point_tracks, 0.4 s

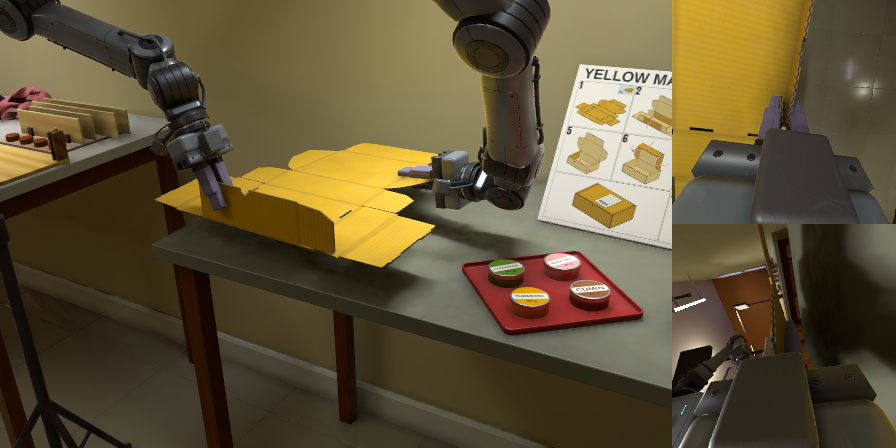R 133 -89 1269, -75 -11 65, 14 93 33, 6. L -192 -40 1160, 39 92 8, -64 33 -69, 14. Base. Camera 532, -5 -91 -41
0: (462.4, 179.8, 1.190)
1: (405.6, 168.3, 1.264)
2: (407.1, 181.8, 1.273)
10: (193.7, 134.3, 1.150)
11: (214.8, 202.7, 1.148)
12: (230.0, 196.4, 1.172)
base: (0.000, 0.000, 0.000)

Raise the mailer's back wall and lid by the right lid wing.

0: (461.0, 178.0, 1.188)
1: (403.7, 167.0, 1.260)
2: (405.6, 176.7, 1.269)
10: (203.4, 156.7, 1.162)
11: (223.7, 224.6, 1.165)
12: (236.7, 218.8, 1.185)
